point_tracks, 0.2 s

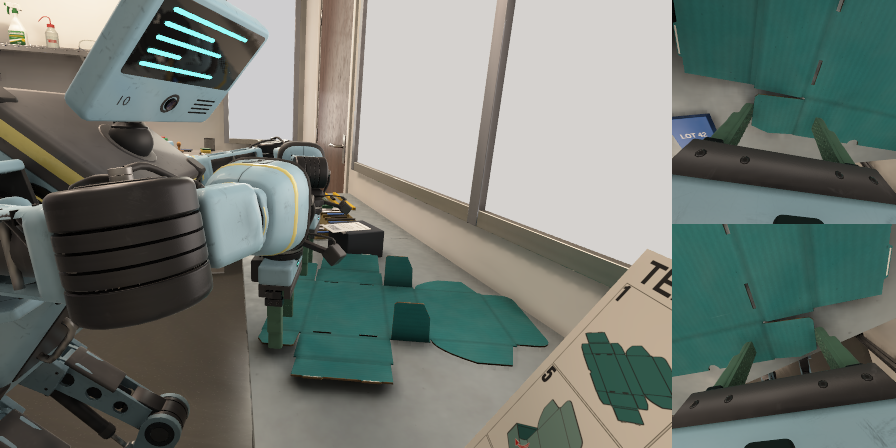R -88 161 643, -4 96 28, -7 28 -96, 84. L -70 91 912, -6 98 20, -6 20 -98, 83. Base. Camera 351, 5 -97 -25
0: (281.1, 253.1, 0.609)
1: (286.6, 307.2, 0.693)
2: (273.8, 340.9, 0.594)
10: (306.7, 211.0, 0.888)
11: (301.5, 269.6, 0.861)
12: (307.4, 256.4, 0.962)
base: (0.000, 0.000, 0.000)

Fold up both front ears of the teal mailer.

0: (283.3, 241.0, 0.613)
1: (288.1, 295.2, 0.697)
2: (276.7, 326.9, 0.602)
10: (306.4, 204.4, 0.875)
11: (301.0, 263.3, 0.848)
12: (306.9, 251.6, 0.946)
